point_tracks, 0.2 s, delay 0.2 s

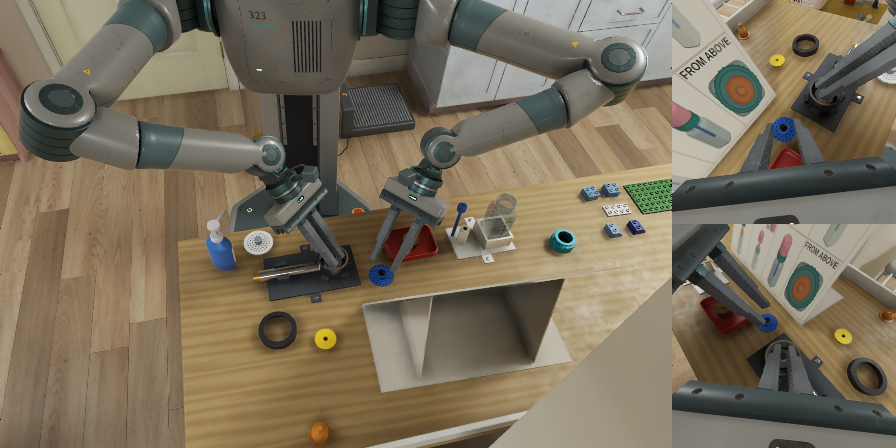R -4 68 1050, 53 76 38, -57 65 -51, 13. L 104 76 1058, -38 86 34, -80 -49 35, 38. Camera 933, 2 -60 -80
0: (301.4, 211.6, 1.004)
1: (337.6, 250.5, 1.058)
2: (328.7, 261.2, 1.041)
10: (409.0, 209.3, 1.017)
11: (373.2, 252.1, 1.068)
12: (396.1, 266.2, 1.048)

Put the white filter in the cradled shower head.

0: (301.8, 212.3, 1.004)
1: (336.1, 253.2, 1.056)
2: (330.6, 259.8, 1.046)
10: (409.3, 210.1, 1.017)
11: (373.3, 252.8, 1.067)
12: (396.2, 266.9, 1.048)
